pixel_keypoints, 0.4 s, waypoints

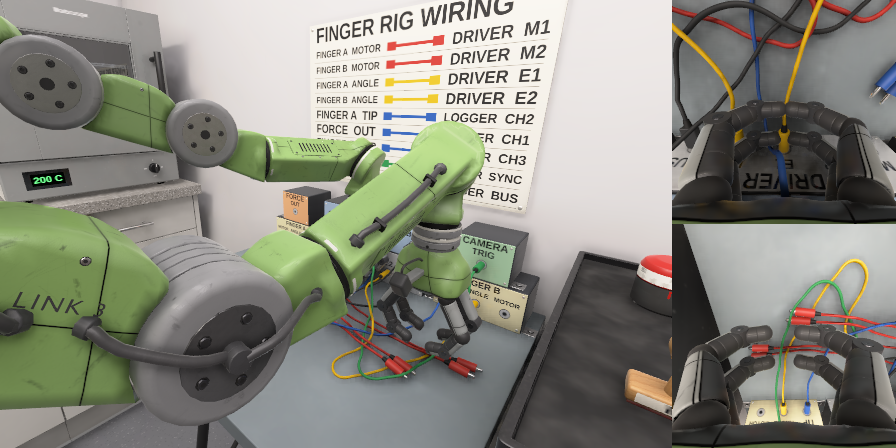R 124 166 477, -1 95 33, -76 -22 61, 21, tips 19 -18 131, 18 18 131, -18 18 131, -18 -18 131. L 51 112 755, -1 94 33, -76 -22 61, 0, tips 19 7 131, 18 -5 131, -18 -10 130, -18 11 130. Base. Camera 370, 1 -95 -32

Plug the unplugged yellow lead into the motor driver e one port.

R596558506598681508575664502t500500500i500501500m500501500r500500500 L523495503518568502525572502t500483486i500525478m500525481r500474481 B500499500
